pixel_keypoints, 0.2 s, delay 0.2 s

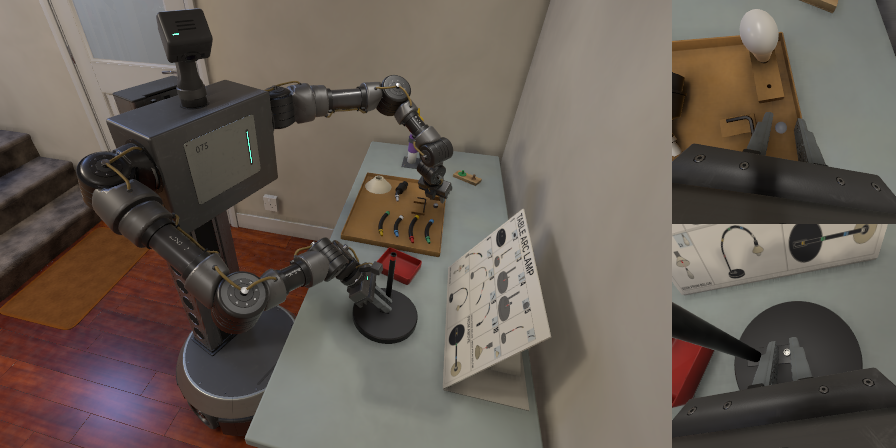R 139 222 1047, 69 64 34, -17 60 -78, 17. L 389 -100 1451, 33 40 86, 78 39 -49, 31. Base. Camera 863, 0 -79 -62

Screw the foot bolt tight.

R528612443544615496554626502 L596437499606463499594456499 B500500500
